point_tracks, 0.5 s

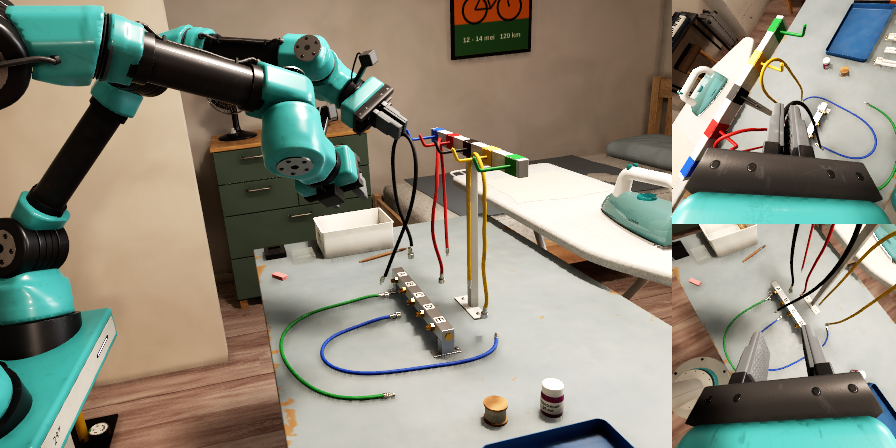R 18 -54 890, 41 31 86, 90 -26 -34, 41. L 115 -180 988, 75 60 -29, -66 67 -33, 6. Camera 1370, -9 -94 -33
0: (314.1, 161.5, 0.787)
1: (329.5, 195.8, 0.901)
2: (362.8, 185.7, 0.880)
10: (348.1, 92.4, 1.023)
11: (392.4, 130.4, 0.983)
12: (401.0, 121.9, 0.992)

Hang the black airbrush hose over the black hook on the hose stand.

0: (280.6, 219.7, 0.860)
1: (287.3, 250.8, 0.971)
2: (319.5, 243.4, 0.960)
10: (357.4, 86.9, 1.037)
11: (405.6, 119.6, 0.999)
12: (411.5, 112.9, 1.006)
